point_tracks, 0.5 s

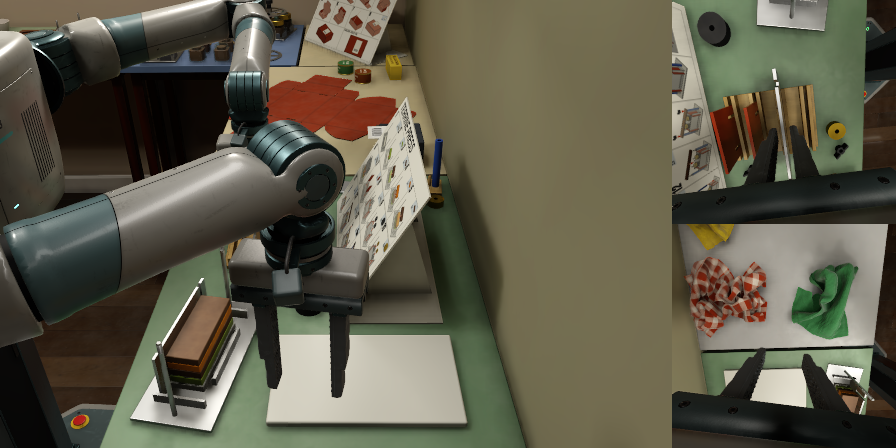R -33 169 681, 1 84 55, -98 -9 17, 60. L -159 -25 1269, 1 84 54, -100 3 -2, 20. Base. Camera 758, -1 -84 -54
0: (300.2, 291.7, 0.615)
1: (340.9, 381.7, 0.674)
2: (269.9, 371.9, 0.688)
10: (252.2, 158.2, 1.204)
11: (247.2, 211.1, 1.269)
12: (266.9, 210.6, 1.269)
base: (0.000, 0.000, 0.000)

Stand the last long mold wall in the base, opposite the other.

0: (300.3, 291.9, 0.615)
1: (341.0, 381.8, 0.674)
2: (270.0, 372.1, 0.687)
10: (251.9, 156.0, 1.200)
11: (251.8, 208.9, 1.265)
12: (261.7, 208.7, 1.266)
